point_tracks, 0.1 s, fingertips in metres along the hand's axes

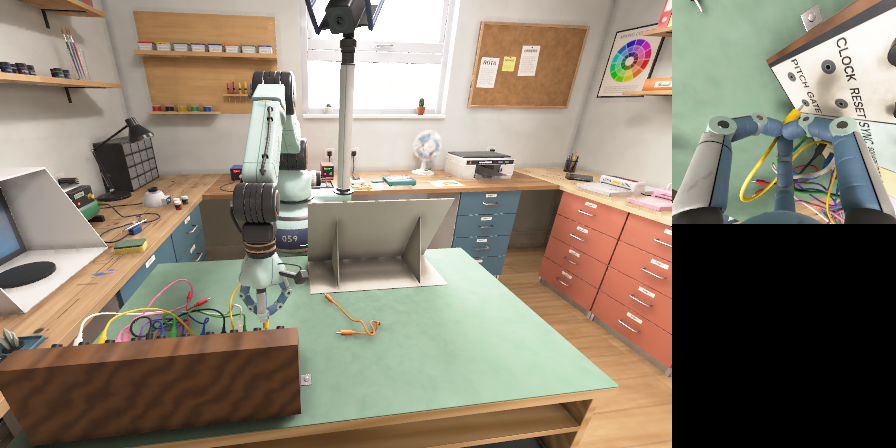R -150 196 646, -2 94 34, -79 20 -58, 2, tips 0 -9 132, 6 3 130, -8 7 132. Base. Camera 1339, 1 -93 -38
0: (261.1, 264.8, 0.605)
1: (269.6, 312.9, 0.652)
2: (260.2, 316.7, 0.640)
3 thumb: (0.000, -0.009, 0.132)
4 index: (0.006, 0.003, 0.130)
5 middle: (-0.008, 0.007, 0.132)
base: (0.000, 0.000, 0.000)

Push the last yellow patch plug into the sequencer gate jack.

0: (261.0, 264.5, 0.606)
1: (269.2, 312.8, 0.652)
2: (260.6, 316.2, 0.641)
3 thumb: (0.000, -0.006, 0.130)
4 index: (0.005, 0.002, 0.130)
5 middle: (-0.003, 0.003, 0.129)
